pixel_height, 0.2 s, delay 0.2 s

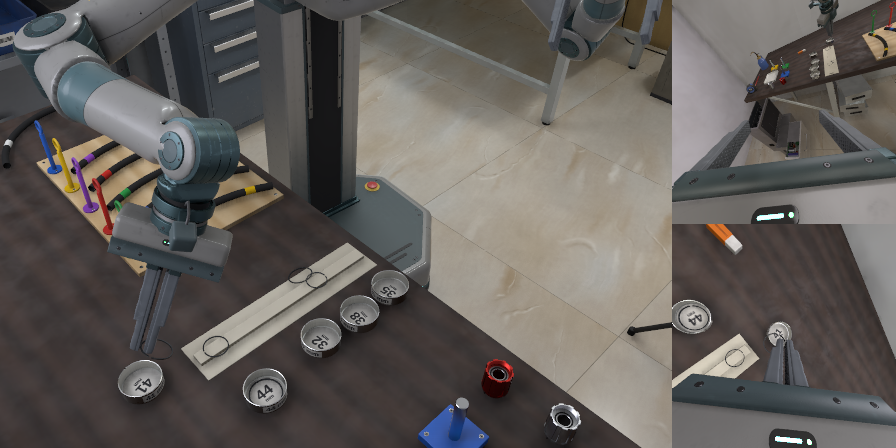R -237 621 473, -34 89 -31, -94 -34 4, 5. L 421 437 932, -32 47 -82, -80 33 50, 128. Camera 687, 0 67 74, 100 0 0

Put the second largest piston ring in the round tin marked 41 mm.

R126356057504492513502 L597036250500500500500
